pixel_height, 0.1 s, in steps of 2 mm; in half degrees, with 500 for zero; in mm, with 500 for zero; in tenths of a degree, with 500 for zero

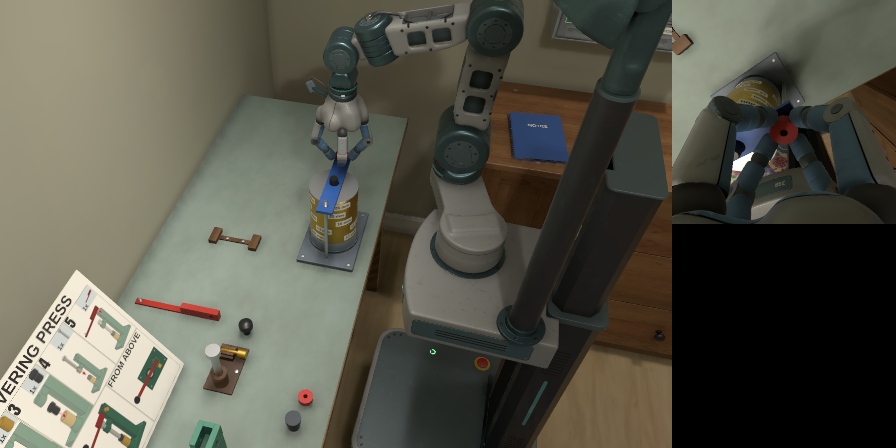R 17 872 1039, 0 100 0, 100 0 0, 25, tips 0 -22 156, 22 0 157, 0 22 156, -22 0 156. Base. Camera 1878, 0 73 69, 100 0 0

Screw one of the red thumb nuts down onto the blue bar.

R341153503500473500506t500496500i504500500m500504500r496500500
